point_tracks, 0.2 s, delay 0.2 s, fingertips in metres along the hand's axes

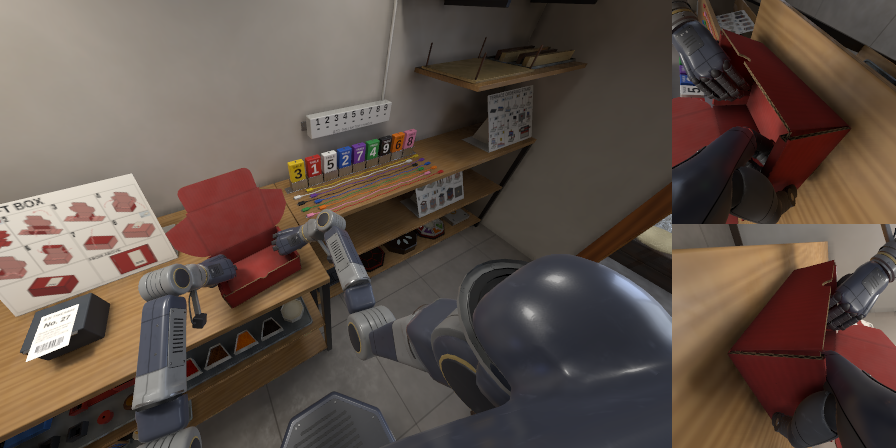R -177 81 799, -35 12 93, -84 39 -37, 6, tips 12 36 124, 20 56 124, 4 58 125, -12 58 121, -28 60 109. L -362 171 693, -50 33 80, -75 30 -59, 12, tips 16 -38 122, 21 -66 125, 4 -65 124, -13 -62 122, -28 -64 109. Base. Head -28 46. Camera 1475, 0 -69 -72
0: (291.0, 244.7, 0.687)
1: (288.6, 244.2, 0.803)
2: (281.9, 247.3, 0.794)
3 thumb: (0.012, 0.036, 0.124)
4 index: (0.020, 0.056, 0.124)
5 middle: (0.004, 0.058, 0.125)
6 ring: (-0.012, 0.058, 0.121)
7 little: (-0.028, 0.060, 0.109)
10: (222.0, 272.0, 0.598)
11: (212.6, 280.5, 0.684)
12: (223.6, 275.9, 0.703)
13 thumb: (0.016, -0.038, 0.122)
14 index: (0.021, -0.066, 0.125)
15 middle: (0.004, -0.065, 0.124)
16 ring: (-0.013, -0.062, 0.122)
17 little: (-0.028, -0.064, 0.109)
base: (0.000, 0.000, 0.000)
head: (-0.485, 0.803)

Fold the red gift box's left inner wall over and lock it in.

0: (292.2, 247.5, 0.695)
1: (288.4, 246.8, 0.809)
2: (283.3, 249.2, 0.802)
3 thumb: (0.014, 0.047, 0.121)
4 index: (0.020, 0.054, 0.124)
5 middle: (0.004, 0.056, 0.124)
10: (219.8, 272.4, 0.595)
11: (214.3, 279.4, 0.688)
12: (221.1, 276.4, 0.699)
13 thumb: (0.017, -0.055, 0.115)
14 index: (0.021, -0.051, 0.121)
15 middle: (0.004, -0.060, 0.122)
16 ring: (-0.013, -0.061, 0.122)
